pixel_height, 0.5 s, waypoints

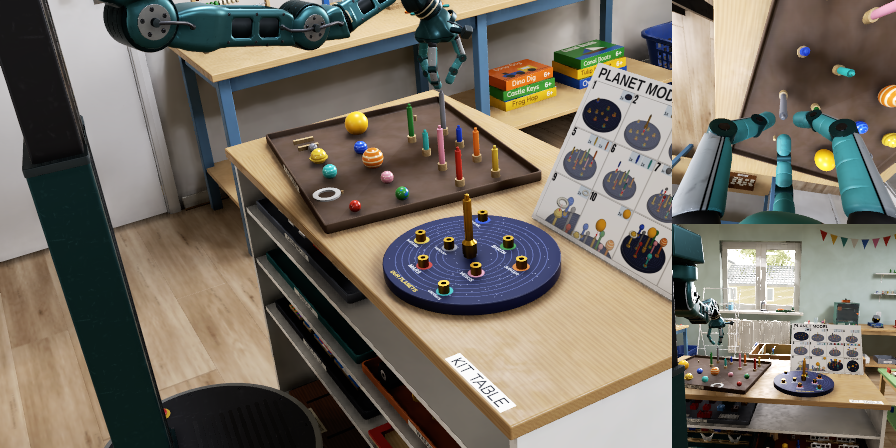R 160 617 1836, 0 100 0, -99 0 -17, 25, tips 0 -21 152, 18 11 152, -18 10 153. Base. Camera 755, -6 46 89, 99 12 0

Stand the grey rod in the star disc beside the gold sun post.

R441095099501500500501t500501500i500500500m500500500 B500500500
